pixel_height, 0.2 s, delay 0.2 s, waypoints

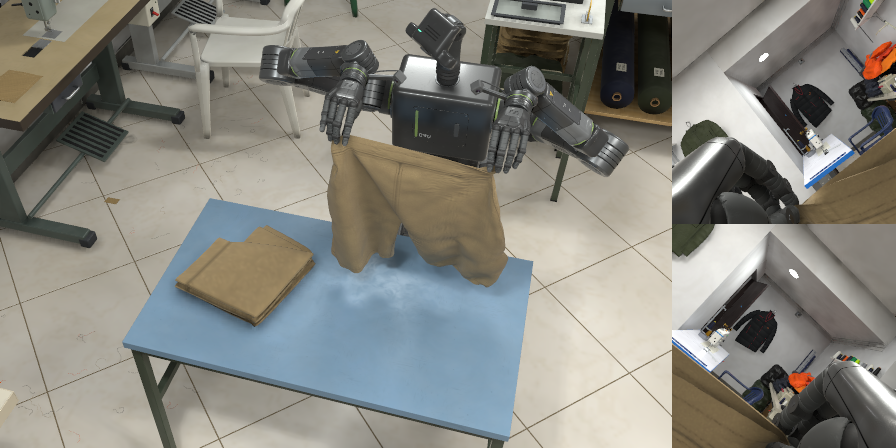R 7 1022 1325, -22 74 -63, -14 -67 -73, 0, tips 16 39 124, 22 52 126, 3 47 125, -12 47 122, -28 87 110. L 330 1024 1231, -23 75 -62, 27 66 70, 0, tips 18 -49 121, 21 -62 126, 4 -53 124, -12 -51 122, -28 -53 109. Base. Camera 1565, -1 70 72, 100 1 0

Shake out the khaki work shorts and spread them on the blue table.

R348078662500500500501t506541474i496472485m503487492r500501500l500502500 L505103661499500500501t503469479i499529487m500509495l500500500 B500500500
